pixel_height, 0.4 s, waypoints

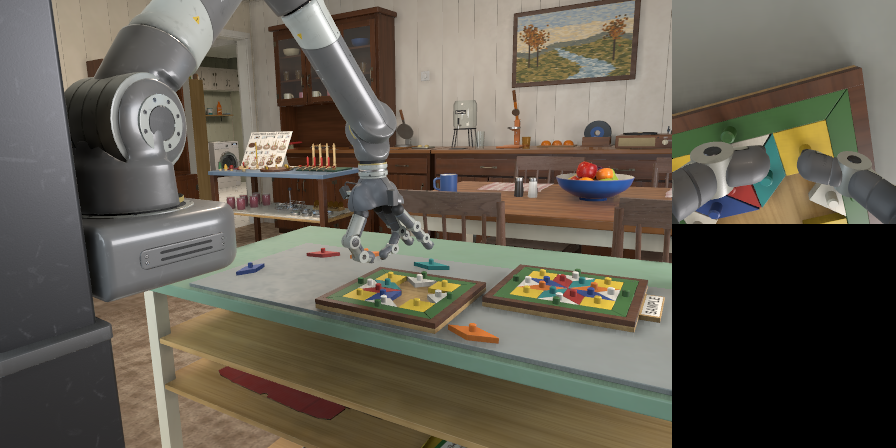R 76 286 1049, 2 100 0, 80 -2 60, 18, tips 0 -22 158, 30 125 157, 0 19 160, -30 125 156. Base. Camera 357, -1 19 98, 100 4 0

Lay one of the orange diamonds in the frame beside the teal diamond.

R369241070503526498501t500500500i500500500m500500500r500501499 B500500500
